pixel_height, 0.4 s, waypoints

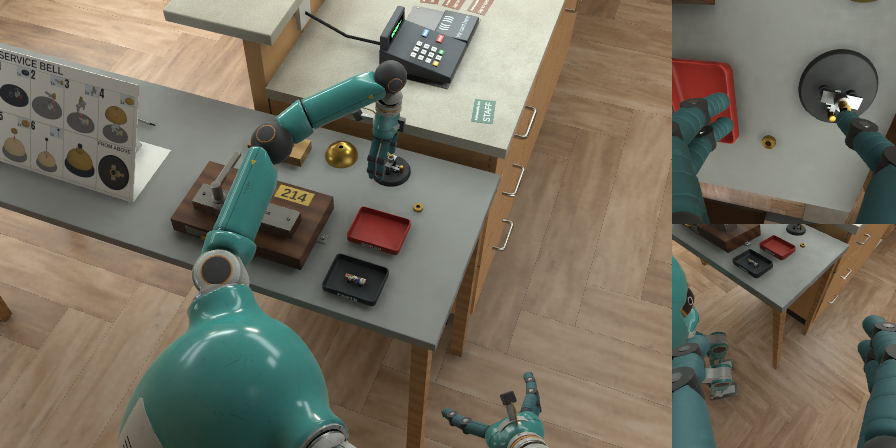R 199 1249 599, -19 56 81, 95 -11 30, 126, tips 0 -75 146, 12 74 147, -12 74 147. L 48 1423 1308, -7 99 -16, 38 17 91, 91, tips 0 55 146, 12 -54 147, -12 -53 146. Base. Camera 1520, -4 79 62, 100 5 0

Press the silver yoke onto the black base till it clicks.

R489399271 L383161094500500500501t500500500i500500500m500500500 B500500500
